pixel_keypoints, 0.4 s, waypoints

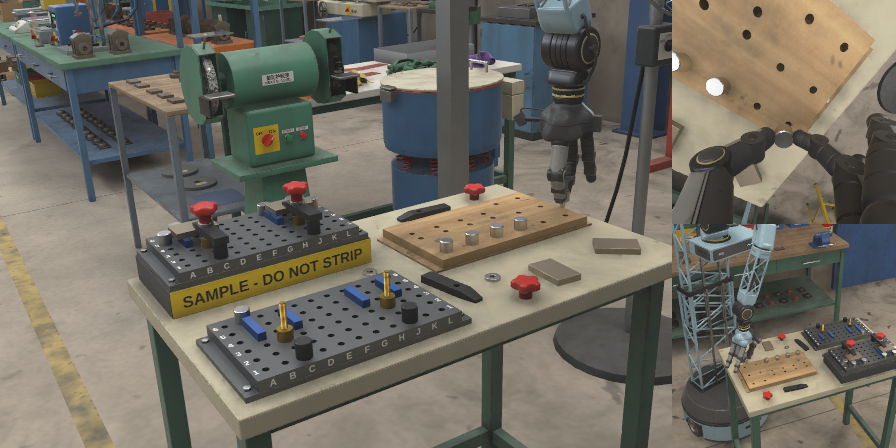R 453 -71 1514, 6 93 35, 50 -34 80, 19, tips 0 -23 175, 30 108 170, 0 20 177, -30 104 173. Camera 570, -6 -93 -35

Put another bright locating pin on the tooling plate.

R692348458688442463691436455t500508497i500495503m500487495r500505497
